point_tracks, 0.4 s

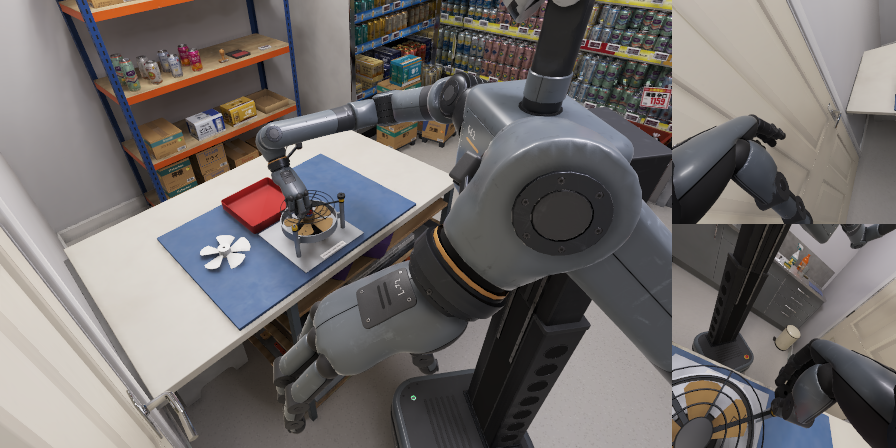R -107 -41 1204, 6 76 65, 53 53 -66, 17, tips 16 29 123, 25 60 124, 6 63 125, -14 43 56. L 23 130 357, 5 76 65, 99 -12 6, 96, tips 17 13 122, 29 -106 123, 6 -107 125, -18 -107 121. Base. Camera 946, -5 -76 -65
0: (293.9, 175.9, 1.126)
1: (296.1, 206.3, 1.216)
2: (301.9, 212.5, 1.192)
3: (0.016, 0.029, 0.123)
4: (0.025, 0.060, 0.124)
5: (0.006, 0.063, 0.125)
6: (-0.014, 0.043, 0.056)
10: (358.6, 280.3, 0.279)
11: (424.9, 361.3, 0.361)
12: (295.3, 380.2, 0.353)
13: (0.017, 0.013, 0.122)
14: (0.029, -0.106, 0.123)
15: (0.006, -0.107, 0.125)
16: (-0.018, -0.107, 0.121)
base: (0.000, 0.000, 0.000)

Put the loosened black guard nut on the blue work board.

0: (318.7, 165.0, 1.162)
1: (322.7, 196.4, 1.247)
2: (322.2, 200.7, 1.231)
3: (0.017, 0.041, 0.120)
4: (0.025, 0.056, 0.123)
5: (0.006, 0.056, 0.122)
10: (360.7, 277.8, 0.279)
11: (426.2, 359.5, 0.361)
12: (296.8, 378.3, 0.354)
base: (0.000, 0.000, -0.001)
